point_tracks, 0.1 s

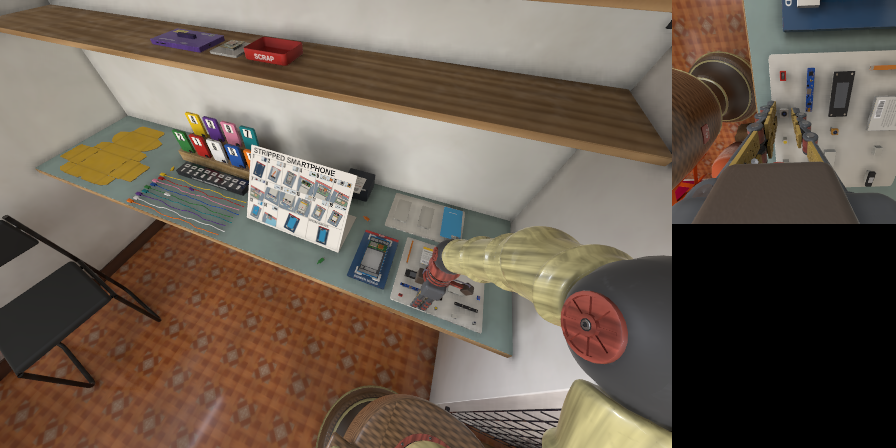R 269 243 796, 0 61 80, 37 -74 56, 24. Camera 1614, 0 -61 -79
0: (430.4, 283.4, 0.701)
1: (417.6, 305.1, 0.784)
2: (420.1, 292.7, 0.809)

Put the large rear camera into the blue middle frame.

0: (430.4, 283.4, 0.701)
1: (418.0, 303.0, 0.788)
2: (419.7, 294.5, 0.805)
